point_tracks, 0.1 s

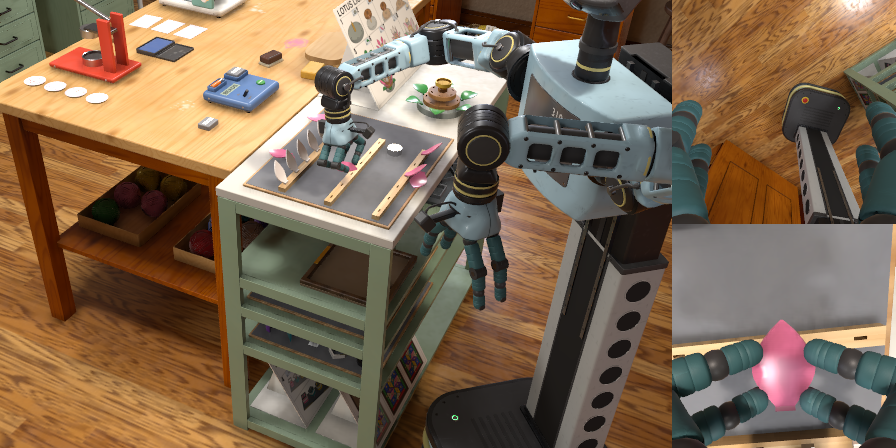R 20 -126 1882, 11 84 53, -52 50 -69, 23, tips 19 -20 108, 19 19 109, -19 18 107, -19 -18 108. L 183 66 1156, -3 81 59, -48 -53 70, 112, tips 19 66 131, 19 -66 131, -19 -66 131, -19 66 131. Base. Camera 1918, 3 -81 -59
0: (338.0, 123.1, 1.819)
1: (348.1, 165.3, 1.897)
2: (338.7, 173.5, 1.867)
3: (0.019, -0.020, 0.108)
4: (0.019, 0.019, 0.109)
5: (-0.019, 0.018, 0.107)
6: (-0.019, -0.018, 0.108)
10: (471.9, 200.6, 1.085)
11: (435.2, 243.8, 1.202)
12: (489.2, 295.7, 1.110)
13: (0.019, 0.066, 0.131)
14: (0.019, -0.066, 0.131)
15: (-0.019, -0.066, 0.131)
16: (-0.019, 0.066, 0.131)
base: (0.000, 0.000, 0.000)

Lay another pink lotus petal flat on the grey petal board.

0: (346.8, 126.9, 1.810)
1: (368.9, 169.4, 1.869)
2: (361.0, 177.4, 1.842)
3: (0.019, -0.019, 0.108)
4: (0.019, 0.017, 0.107)
5: (-0.019, 0.017, 0.107)
6: (-0.019, -0.016, 0.107)
10: (471.6, 200.5, 1.085)
11: (435.0, 243.8, 1.202)
12: (488.9, 295.6, 1.110)
